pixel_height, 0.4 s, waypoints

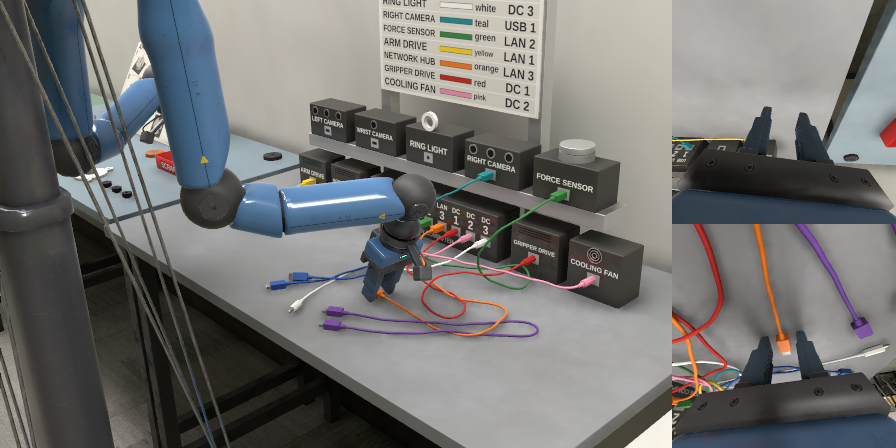R 45 637 1250, -26 91 34, -79 1 -61, 34. L -336 538 1725, 31 94 16, -45 0 89, 34. Base. Camera 654, -2 38 93, 100 5 0

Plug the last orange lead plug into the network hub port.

R377288018500500500466 L203165116500500500500 B500500500
